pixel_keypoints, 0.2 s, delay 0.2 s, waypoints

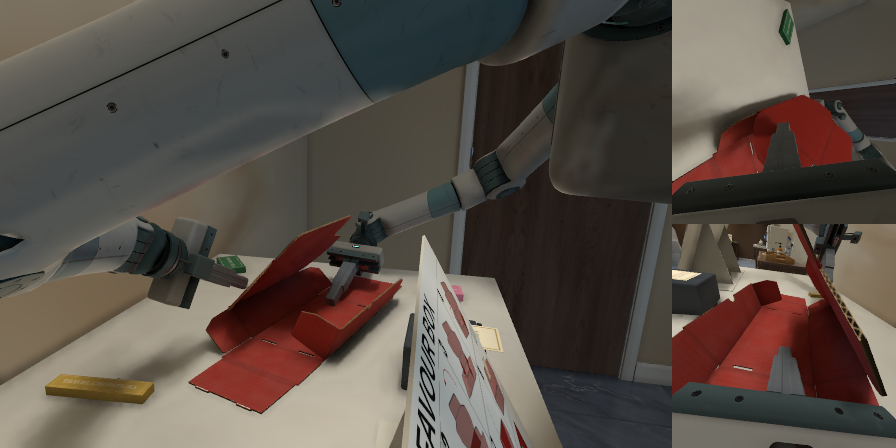R -9 164 931, -40 59 -70, -90 -12 41, 0. L -177 105 767, 41 32 85, 27 -94 23, 0. Base. Camera 393, 2 -97 -23

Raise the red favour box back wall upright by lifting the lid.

R517565501501624504493621504 L398557473436590471432606467 B500500499
